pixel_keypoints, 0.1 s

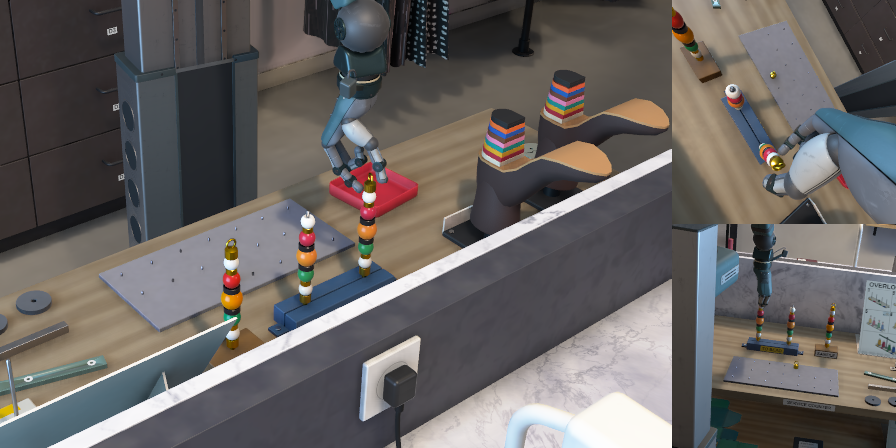R 48 -67 1680, 47 86 17, -70 25 67, 20, tips 15 23 125, 15 71 126, 6 44 74. Base. Camera 1048, 4 -84 -54

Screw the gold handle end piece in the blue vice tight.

R485341484541426503521441495t500500500i500500500m500500500 B500500500
